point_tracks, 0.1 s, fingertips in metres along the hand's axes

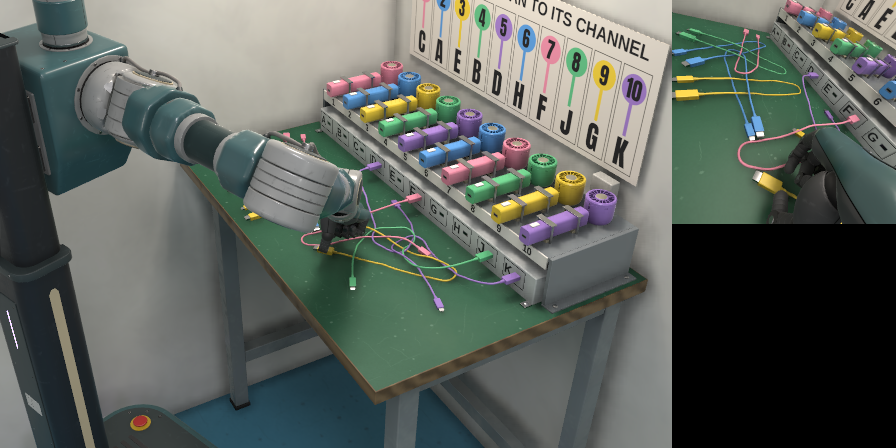R -11 37 1522, -20 78 59, 36 -50 79, 11, tips 17 29 106, 18 65 107, 7 44 74, -10 40 66, -21 39 59. Base. Camera 892, 0 -83 -55
0: (342.2, 191.3, 1.451)
1: (326.0, 247.1, 1.510)
2: (332.1, 238.5, 1.534)
3 thumb: (0.017, 0.029, 0.106)
4 index: (0.018, 0.065, 0.107)
5 middle: (0.007, 0.044, 0.074)
6 ring: (-0.010, 0.040, 0.066)
7 little: (-0.021, 0.039, 0.059)
base: (0.000, 0.000, 0.000)

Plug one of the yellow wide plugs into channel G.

0: (341.5, 191.3, 1.451)
1: (325.3, 247.1, 1.510)
2: (331.5, 238.5, 1.534)
3 thumb: (0.018, 0.029, 0.106)
5 middle: (0.007, 0.044, 0.075)
